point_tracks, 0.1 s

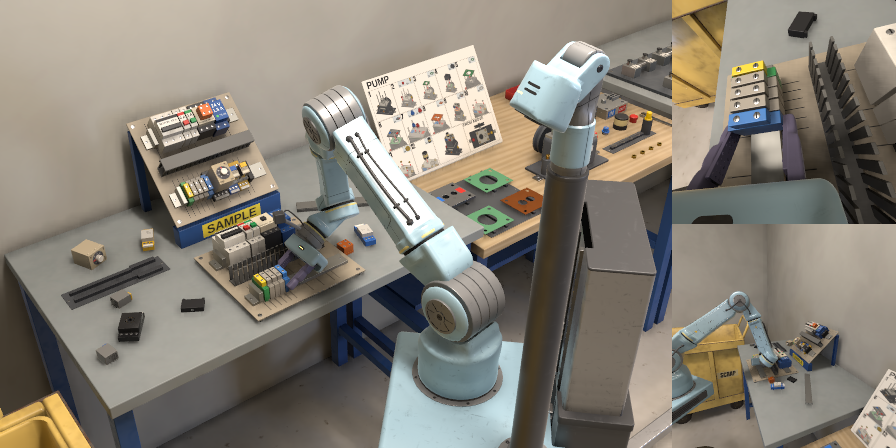R -126 103 1757, -67 73 -13, -59 -42 68, 50. Base. Camera 1089, -3 -83 -55
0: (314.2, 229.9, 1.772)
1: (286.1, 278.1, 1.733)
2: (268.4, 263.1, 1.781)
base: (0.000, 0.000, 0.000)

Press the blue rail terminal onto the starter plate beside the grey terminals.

0: (313.7, 228.4, 1.771)
1: (287.3, 278.1, 1.730)
2: (266.7, 260.6, 1.785)
